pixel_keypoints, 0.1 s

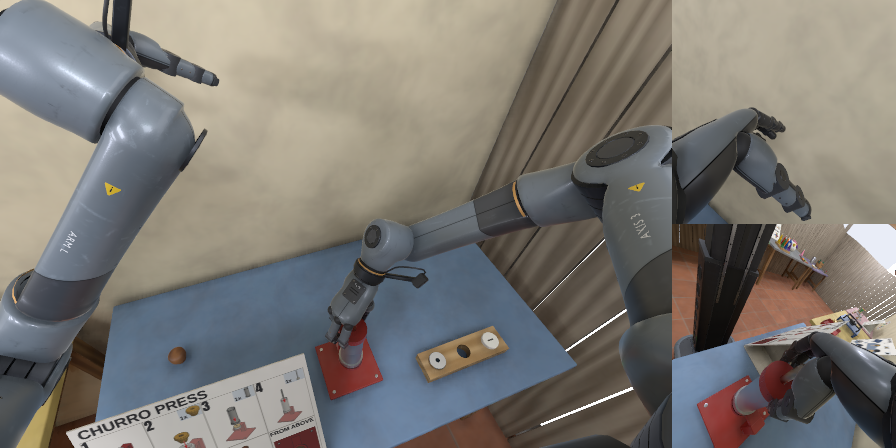R 37 224 665, 1 67 74, -70 54 -47, 51, tips 15 15 123, 27 83 125, 6 82 124, -13 41 64. L -221 -216 416, 32 -25 91, 89 41 -20, 96, tips 17 13 122, 29 -106 123, 6 -107 125, -18 -107 121. Base. Camera 1694, 0 -68 -74

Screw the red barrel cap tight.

R518615498529649480504660515t505530493i499485498m500486497r500500498 L238222497370281498304243498 B500500500
